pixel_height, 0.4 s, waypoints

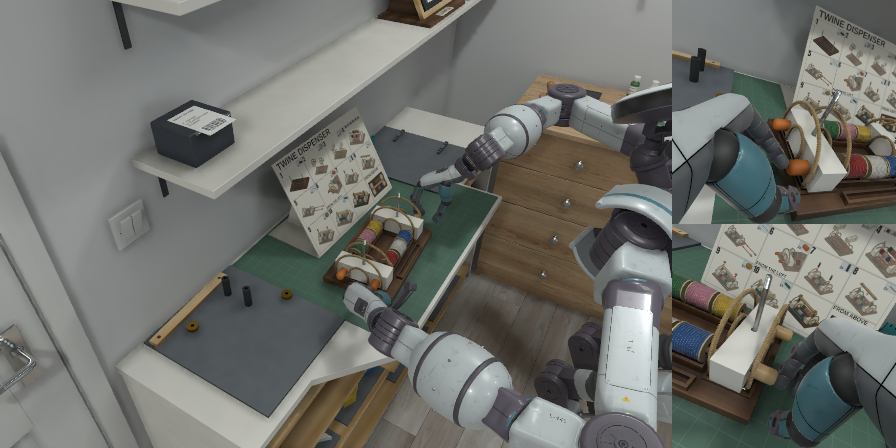R 271 980 1261, -10 98 -18, -88 0 47, 28, tips 21 34 153, 32 83 155, 6 82 154. L 93 973 925, 36 61 71, 89 1 -46, 13, tips 22 -35 153, 23 -82 155, 9 -54 93. Base. Camera 1034, 0 63 78, 100 1 0

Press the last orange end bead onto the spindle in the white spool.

R428213054500499500501t500500500i500501500 L375293060500501500501t500499500i500500500m500500499 B500500500
